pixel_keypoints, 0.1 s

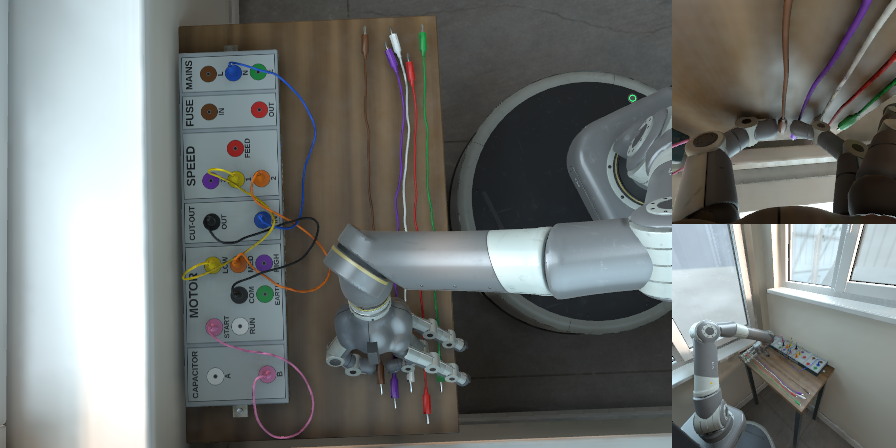R 71 228 1346, 13 65 75, 99 -6 -11, 14, tips 0 -20 157, 30 125 157, 0 18 160, -30 125 157. Base. Camera 1373, -1 -12 -99

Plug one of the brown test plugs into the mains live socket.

R537651500535715500553714501t500504501i500500500m500495500r500500500
